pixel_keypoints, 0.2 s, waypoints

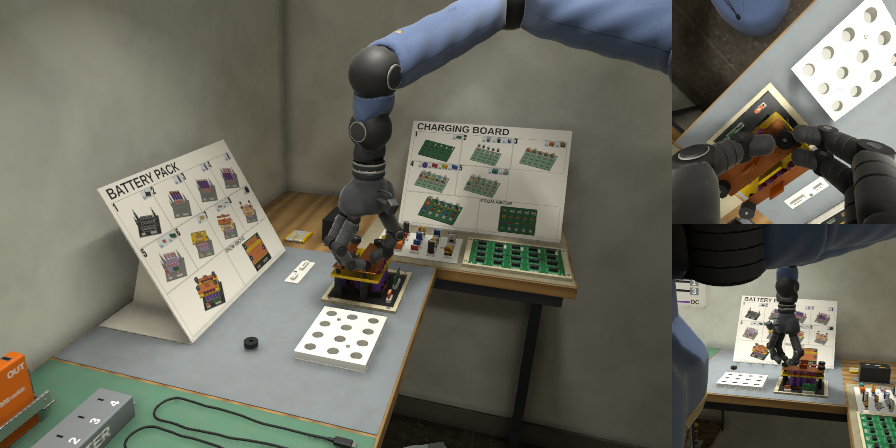R 57 76 1026, -1 92 38, -89 16 -43, 19, tips 0 -22 158, 15 19 160, -15 20 161. Base. Camera 1320, 1 -94 -35

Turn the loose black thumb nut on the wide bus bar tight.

R529471500530550511524564489t500500501i500500500m500500500 B500500500
